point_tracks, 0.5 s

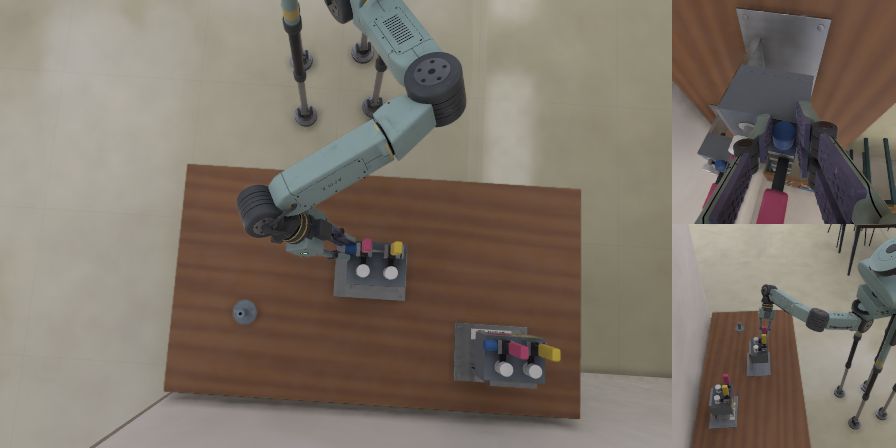R 14 51 975, 59 30 75, 6 -94 32, 22. Base. Camera 1146, 0 -12 -99
0: (305.4, 231.1, 0.884)
1: (340.9, 256.9, 0.968)
2: (342.0, 237.6, 0.982)
base: (0.000, 0.000, 0.000)

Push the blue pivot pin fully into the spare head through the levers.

0: (301.3, 229.6, 0.876)
1: (337.5, 258.0, 0.957)
2: (338.9, 234.1, 0.974)
